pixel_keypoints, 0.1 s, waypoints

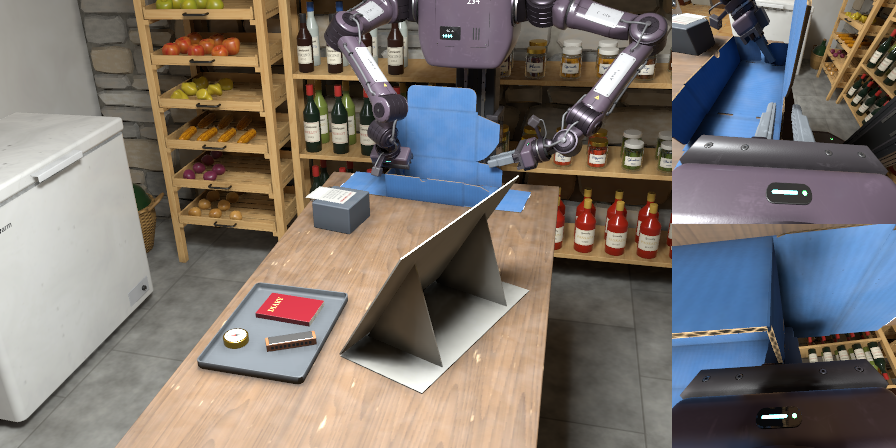R 185 -143 2124, 28 51 82, -91 -14 39, 2. L 447 -178 2033, -84 19 51, 39 -45 80, 22. Base. Camera 1694, -6 -89 -45

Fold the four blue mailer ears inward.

R552392500564427501559427499 L714386493673397491672410493 B500500500
